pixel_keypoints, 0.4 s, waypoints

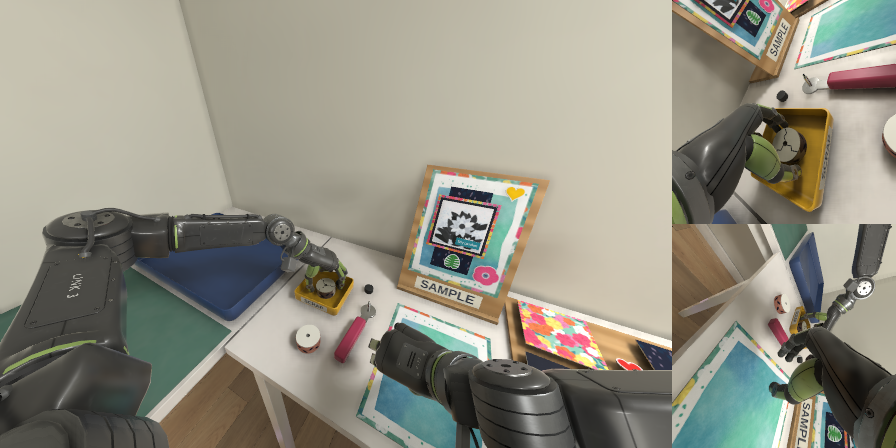R 115 253 397, 26 54 80, -85 -27 46, 42, tips 15 18 125, 24 75 126, 6 75 125, -10 41 66, -21 39 59. L -29 173 629, 1 85 52, -98 12 -18, 63, tips 15 -8 125, 24 -86 126, 6 -85 125, -10 -42 59, -22 -40 53. Base. Camera 495, 0 -86 -51

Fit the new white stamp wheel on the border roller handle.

R561708500583727497546696503t499500500i500501500m500500500r500500500l500500500 L487533482475588485502582483t500500500i500499500m500499500r500501506l501502505 B500500500
